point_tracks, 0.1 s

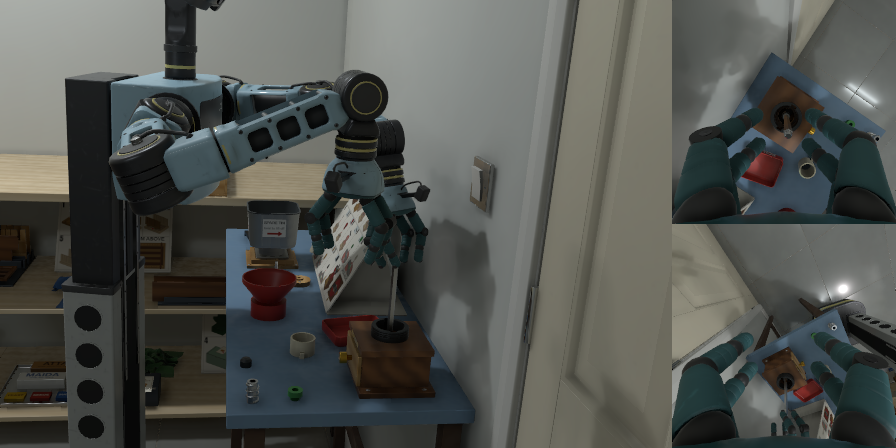R 19 34 1068, -6 96 27, -93 -15 34, 62, tips 19 -39 131, 19 39 131, -19 38 131, -19 -39 131. L 117 62 1347, 15 99 4, -75 14 -65, 42, tips 19 29 131, 19 -29 131, -19 -29 131, -19 28 131. Base. Camera 653, 6 -96 -27
0: (353.6, 165.7, 1.036)
1: (374.4, 251.0, 1.054)
2: (322.0, 241.7, 1.082)
3: (0.019, -0.039, 0.131)
4: (0.019, 0.039, 0.131)
5: (-0.019, 0.038, 0.131)
6: (-0.019, -0.039, 0.131)
10: (389.2, 192.3, 1.342)
11: (386.7, 259.6, 1.327)
12: (410.0, 253.9, 1.367)
13: (0.019, 0.029, 0.131)
14: (0.019, -0.029, 0.131)
15: (-0.019, -0.029, 0.131)
16: (-0.019, 0.028, 0.131)
base: (0.000, 0.000, 0.000)

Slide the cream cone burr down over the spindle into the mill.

0: (353.6, 165.4, 1.036)
1: (374.1, 250.6, 1.055)
2: (322.3, 241.5, 1.082)
4: (0.019, 0.038, 0.131)
5: (-0.019, 0.039, 0.131)
10: (384.0, 180.0, 1.383)
11: (381.6, 245.4, 1.375)
12: (400.0, 238.9, 1.423)
14: (0.019, -0.030, 0.131)
16: (-0.019, 0.029, 0.131)
